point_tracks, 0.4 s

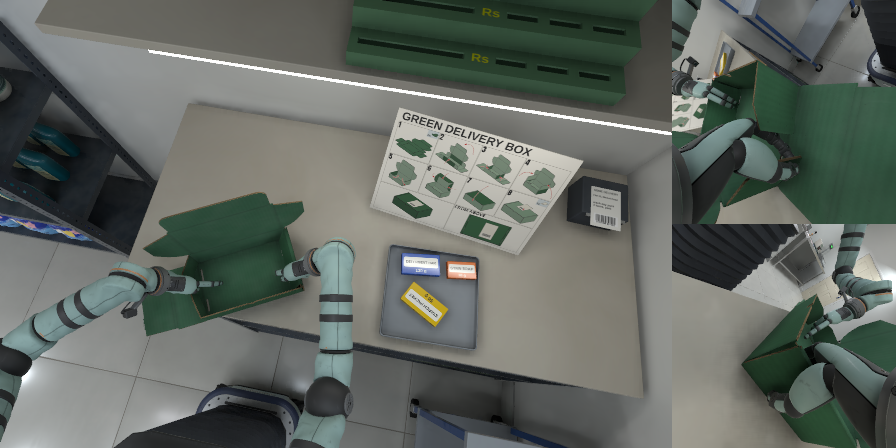R -104 125 1006, -9 10 99, -97 24 -11, 23, tips 13 27 103, 17 63 105, 3 63 105. L -378 151 997, -20 2 98, -97 -15 -20, 34, tips 13 -33 105, 18 -42 100, 3 -117 96. Base. Camera 1861, 1 -34 -94
0: (294.2, 272.3, 0.887)
1: (303.2, 268.9, 1.008)
2: (287.0, 273.0, 1.003)
3: (0.013, 0.027, 0.103)
4: (0.017, 0.063, 0.105)
5: (0.003, 0.063, 0.105)
10: (179.2, 288.5, 0.880)
11: (177.1, 280.3, 0.992)
12: (199.1, 282.8, 1.003)
13: (0.013, -0.033, 0.105)
14: (0.018, -0.042, 0.100)
15: (0.003, -0.117, 0.096)
base: (0.000, 0.000, 0.000)

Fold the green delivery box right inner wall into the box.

0: (295.1, 269.7, 0.887)
1: (299.8, 267.7, 1.007)
2: (292.2, 269.6, 1.005)
3: (0.017, 0.059, 0.086)
4: (0.017, 0.037, 0.097)
5: (0.004, 0.046, 0.100)
10: (179.6, 288.5, 0.881)
11: (180.0, 280.7, 0.994)
12: (196.1, 282.6, 1.002)
13: (0.016, -0.046, 0.099)
14: (0.017, -0.029, 0.091)
15: (0.004, -0.117, 0.096)
